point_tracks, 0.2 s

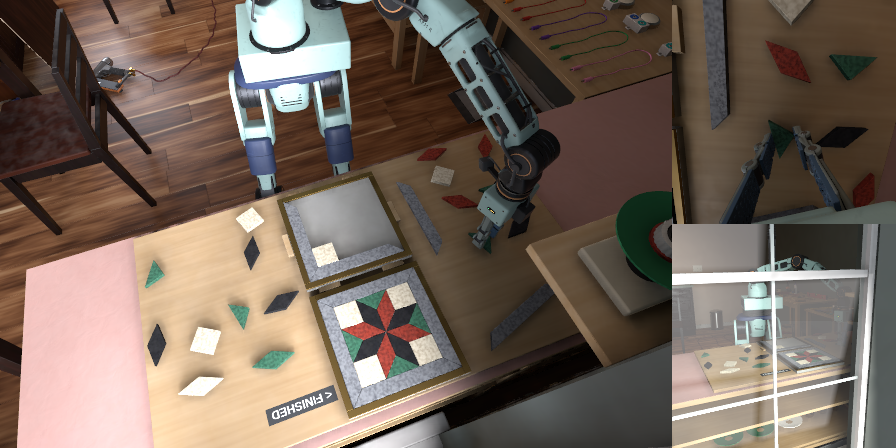R 344 25 932, 5 51 86, 78 -55 29, 33. Base. Camera 870, -4 -51 -86
0: (501.8, 205.2, 0.829)
1: (477.8, 240.4, 0.924)
2: (493.5, 227.5, 0.939)
base: (0.000, 0.000, 0.000)

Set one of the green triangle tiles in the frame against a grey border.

0: (501.1, 199.4, 0.810)
1: (478.7, 235.1, 0.906)
2: (490.8, 223.7, 0.920)
